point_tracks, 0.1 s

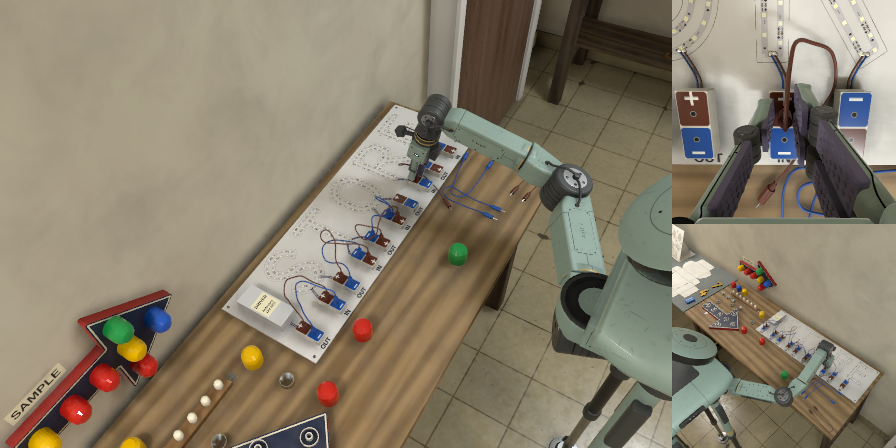R 221 -146 1689, -9 52 85, 54 -69 48, 17. Base. Camera 2102, -8 -62 -78
0: (422.6, 143.8, 1.587)
1: (410.4, 175.1, 1.680)
2: (416.6, 166.7, 1.698)
base: (0.000, 0.000, 0.000)

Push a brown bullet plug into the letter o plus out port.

0: (423.5, 141.5, 1.579)
1: (411.1, 173.1, 1.672)
2: (417.3, 164.7, 1.690)
